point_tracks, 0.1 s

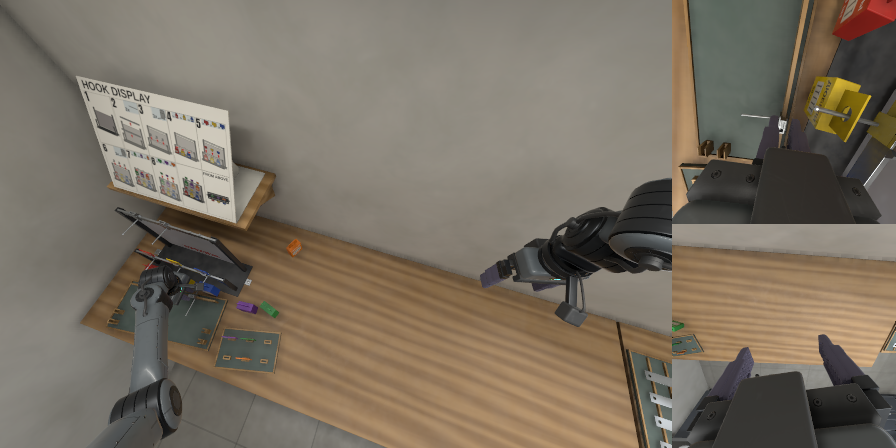R 363 119 525, 0 47 88, 100 6 -3, 94. L -538 253 918, -12 44 89, 20 -86 46, 17. Head 4 62. Camera 1005, 0 -47 -88
0: (555.4, 260.9, 0.419)
1: (482.9, 278.8, 0.527)
2: (539.3, 282.5, 0.523)
10: (170.6, 285.5, 0.811)
11: (188.2, 288.0, 0.926)
12: (183.3, 298.2, 0.909)
head: (0.068, 1.081)

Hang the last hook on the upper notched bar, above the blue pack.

0: (555.5, 260.8, 0.419)
1: (483.0, 278.7, 0.527)
2: (539.3, 282.5, 0.523)
10: (172.8, 286.5, 0.822)
11: (189.8, 288.8, 0.937)
12: (185.1, 298.9, 0.920)
